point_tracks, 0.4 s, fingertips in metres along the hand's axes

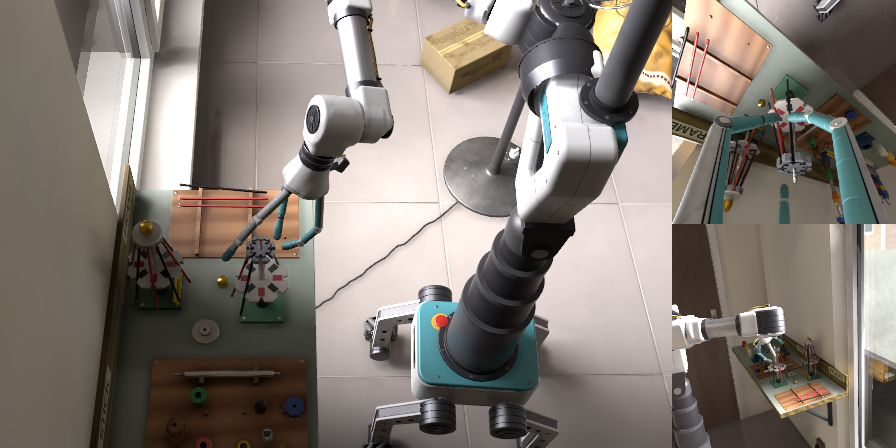R -105 31 1534, -35 68 65, 19 72 -66, 88, tips 0 -14 199, 11 6 200, -108 63 186. Base. Camera 1493, 6 -53 -84
0: (298.4, 193.9, 1.457)
1: (273.6, 218.6, 1.570)
2: (282.0, 262.0, 1.499)
3 thumb: (0.000, -0.014, 0.199)
4 index: (0.011, 0.006, 0.200)
5 middle: (-0.108, 0.063, 0.186)
base: (0.000, 0.000, 0.000)

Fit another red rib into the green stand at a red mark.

0: (270.2, 166.8, 1.488)
1: (252.2, 188.8, 1.608)
2: (245.4, 230.1, 1.534)
4 index: (0.011, 0.007, 0.200)
